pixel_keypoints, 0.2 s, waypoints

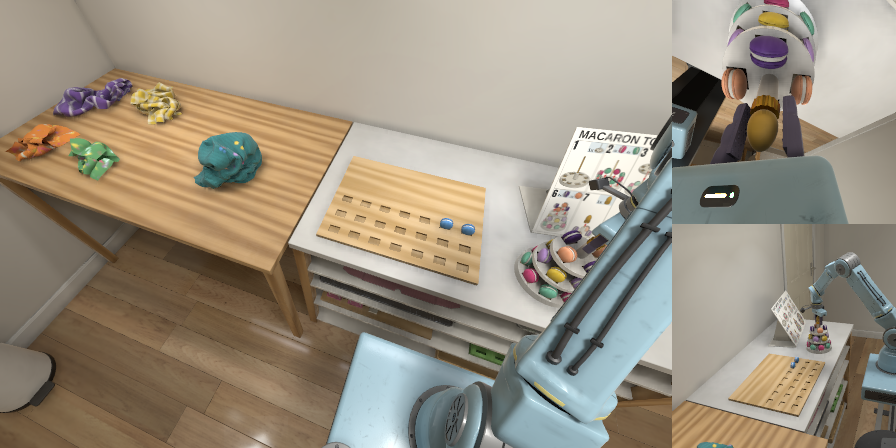R 588 35 624, 1 58 81, 88 -39 27, 38. Base. Camera 712, 0 -57 -82

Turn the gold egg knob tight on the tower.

R802464511760533496751501523 B500499500
